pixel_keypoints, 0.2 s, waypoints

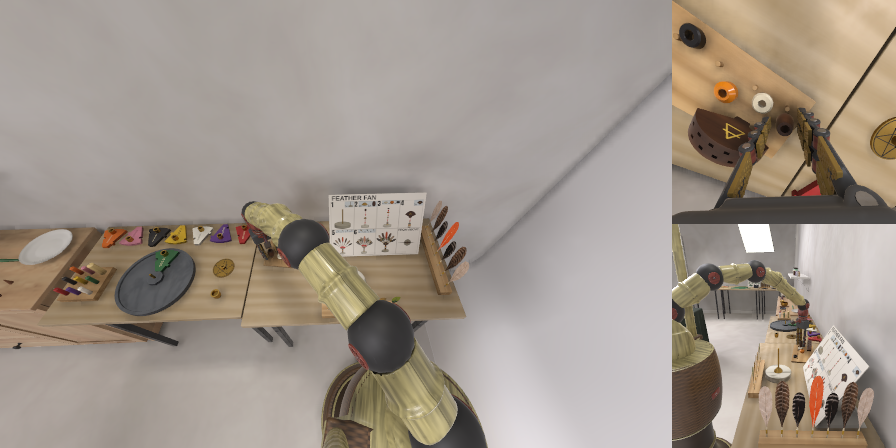R -302 127 1036, -1 61 79, -86 41 -32, 43. Base. Camera 937, 1 -61 -79

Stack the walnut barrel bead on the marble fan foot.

R428518500438537496431542504 B500501500
